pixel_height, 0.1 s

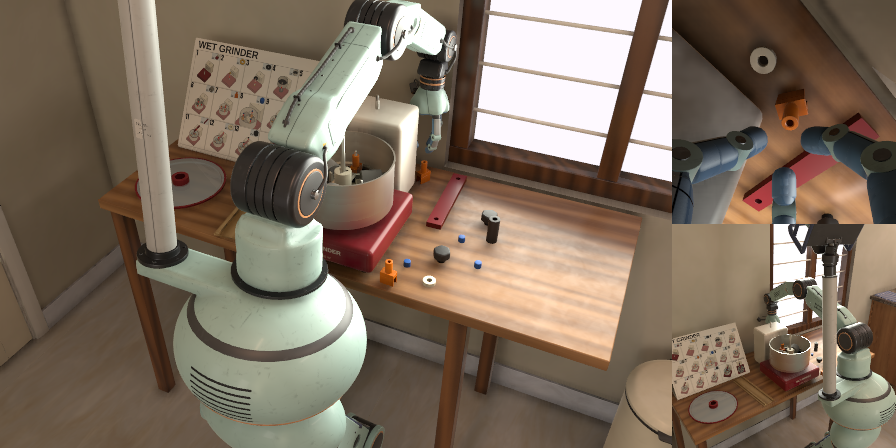R 206 870 1458, -6 99 -11, 98 4 -17, 28, tips 0 -22 147, 19 11 147, -18 11 146. Base. Camera 979, -1 61 79, 100 2 0

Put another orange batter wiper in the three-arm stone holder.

R424144106498501500499t500501500i500500500m500500500 B500500500
